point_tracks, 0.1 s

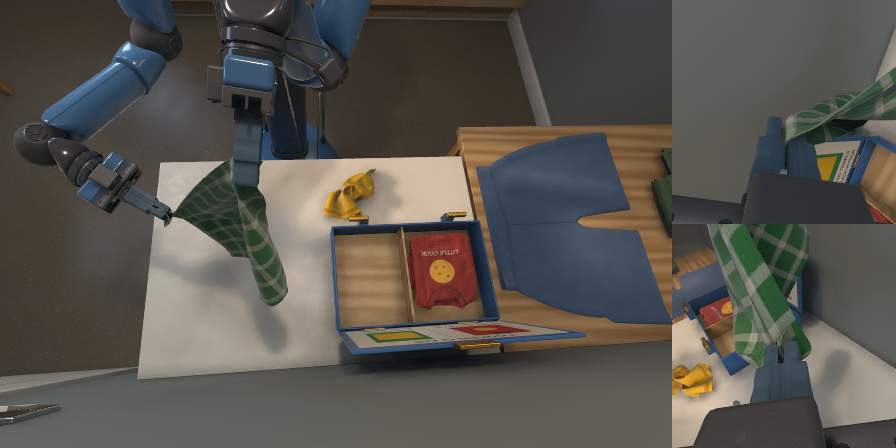R -324 -24 632, 84 51 17, -45 84 -31, 3. L -107 -59 408, -13 96 26, -14 -27 95, 6. Base. Camera 947, 7 -31 -95
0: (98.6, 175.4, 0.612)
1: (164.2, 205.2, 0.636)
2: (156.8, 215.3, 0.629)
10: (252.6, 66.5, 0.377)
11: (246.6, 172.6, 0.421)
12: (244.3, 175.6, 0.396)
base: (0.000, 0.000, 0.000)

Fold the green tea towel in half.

0: (112.5, 176.9, 0.629)
1: (174.3, 208.3, 0.651)
2: (167.7, 216.8, 0.645)
10: (233.5, 58.1, 0.369)
11: (235.0, 168.9, 0.407)
12: (231.8, 170.5, 0.384)
